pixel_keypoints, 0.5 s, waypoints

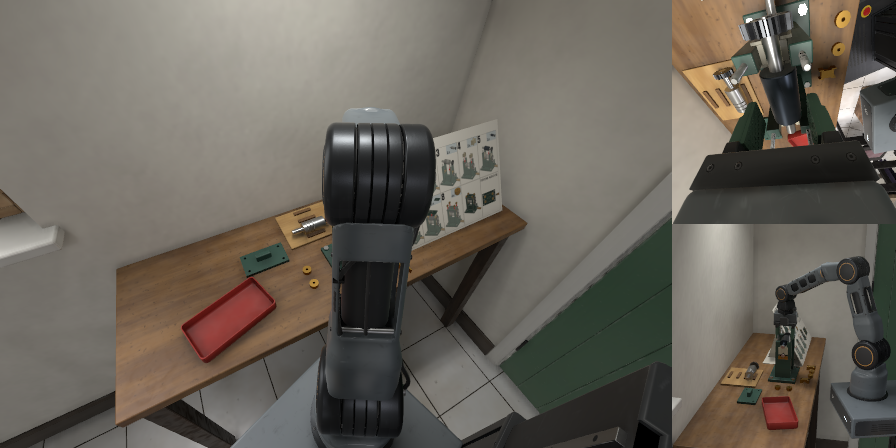R 50 -42 725, 0 70 72, 45 64 -62, 53. Base. Head -45 46. Camera 1443, 0 -70 -72

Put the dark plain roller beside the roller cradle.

R521430532515481511522492547 B500500500
